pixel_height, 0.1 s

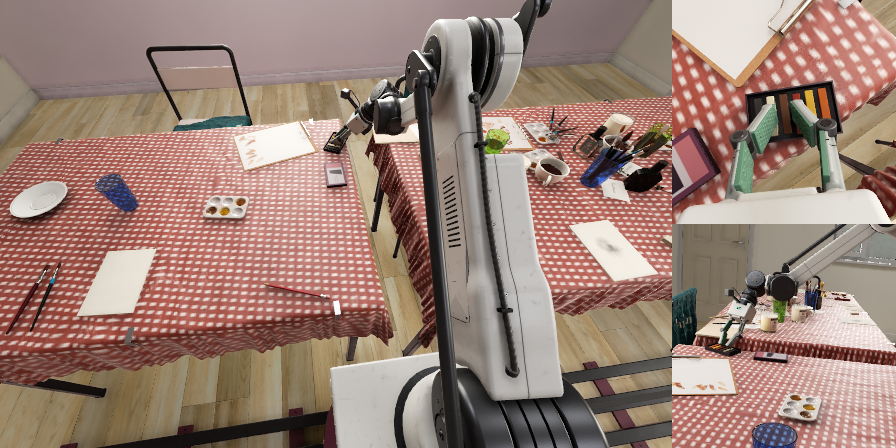R 2 643 862, -60 77 22, 35 0 94, 18. Camera 670, 0 80 60, 100 0 0

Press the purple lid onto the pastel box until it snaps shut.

R335134055500511502540
